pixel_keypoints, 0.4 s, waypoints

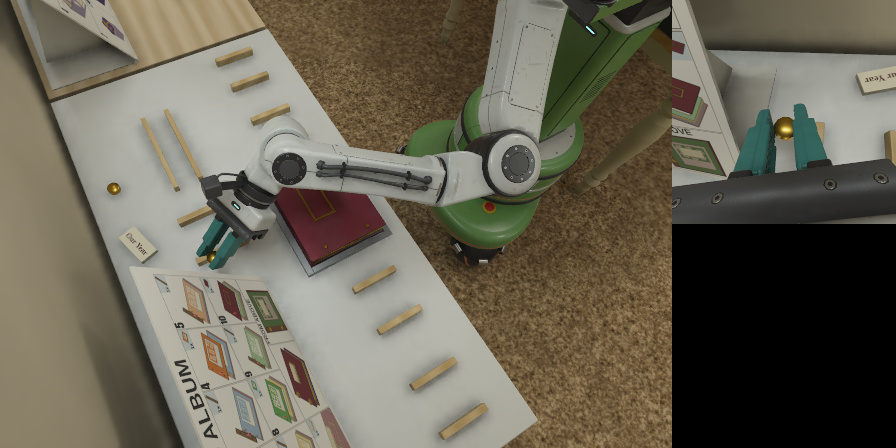R -205 52 723, -57 76 30, -72 -64 25, 22. Base. Camera 773, 6 -43 -90

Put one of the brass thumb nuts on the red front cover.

R501437524465527526452509523 B500500500
